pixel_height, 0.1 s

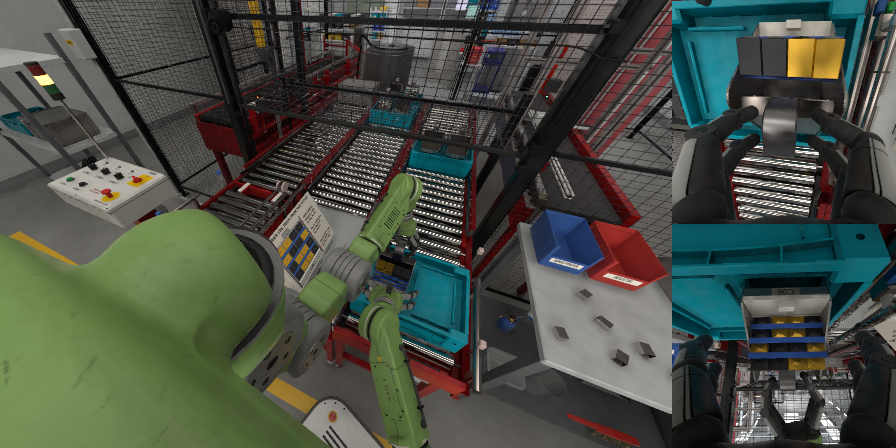R 176 684 365, 31 64 70, -91 0 40, 126, tips 18 -85 141, 18 84 141, -18 84 141, -18 -84 141. L 228 643 500, 11 99 -9, -91 14 40, 57, tips 19 37 146, 18 -37 146, -18 -37 147, -18 37 147. Base. Head 43 46. Camera 894, 0 72 70, 100 0 0

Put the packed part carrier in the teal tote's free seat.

R389279204501499500500t500500500i500500500m500500500r500499500 L398247251500500500501t500500500i500499500r500500500 B500500500
